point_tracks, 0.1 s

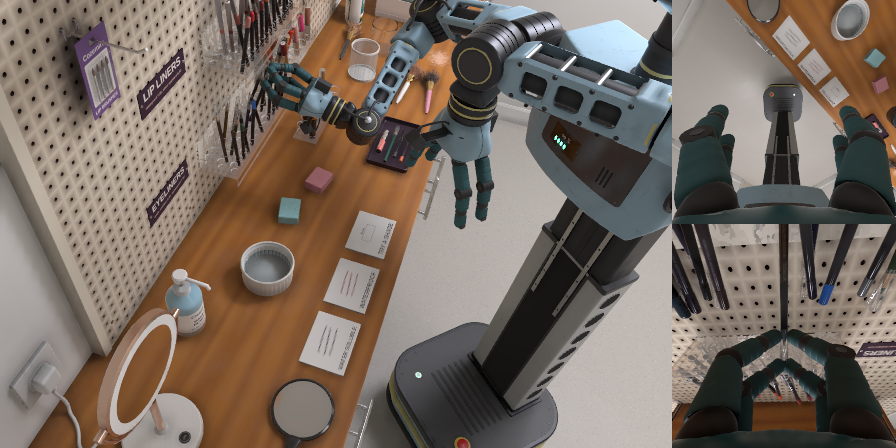R -136 -310 1211, -88 -47 -8, -31 68 -67, 4, tips 19 -10 131, 19 10 131, -19 6 130, -19 -6 130. L 161 -58 851, -9 65 76, -45 -70 55, 112, tips 19 66 131, 19 -66 131, -19 -66 131, -19 66 131. Camera 1009, 9 -65 -76
0: (320.8, 102.8, 1.220)
1: (272.5, 72.1, 1.219)
2: (268.2, 77.9, 1.203)
3: (0.019, -0.010, 0.131)
4: (0.019, 0.010, 0.131)
5: (-0.019, 0.006, 0.130)
6: (-0.019, -0.006, 0.130)
10: (465.2, 120.1, 0.760)
11: (420.3, 155.4, 0.887)
12: (470.2, 214.8, 0.815)
13: (0.019, 0.066, 0.131)
14: (0.019, -0.066, 0.131)
15: (-0.019, -0.066, 0.131)
16: (-0.019, 0.066, 0.131)

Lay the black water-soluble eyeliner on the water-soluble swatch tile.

0: (330.5, 104.7, 1.219)
1: (283.1, 71.6, 1.210)
2: (279.5, 76.5, 1.197)
3: (0.019, -0.002, 0.128)
4: (0.019, -0.001, 0.126)
5: (-0.019, -0.003, 0.126)
6: (-0.019, 0.003, 0.126)
10: (465.3, 120.0, 0.761)
11: (420.3, 155.3, 0.887)
12: (470.2, 214.7, 0.815)
